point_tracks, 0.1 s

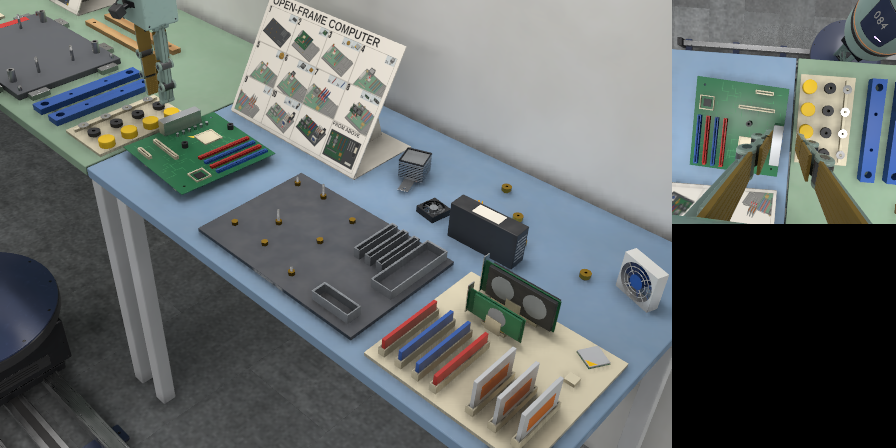R -396 -305 1755, 0 79 61, -66 -46 60, 46. Base. Camera 1744, 1 -79 -61
0: (150.4, 36.4, 1.681)
1: (165.8, 92.0, 1.735)
2: (150.3, 81.5, 1.774)
base: (0.000, 0.000, 0.000)

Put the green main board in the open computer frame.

0: (151.0, 37.0, 1.683)
1: (166.4, 92.5, 1.736)
2: (150.9, 82.0, 1.776)
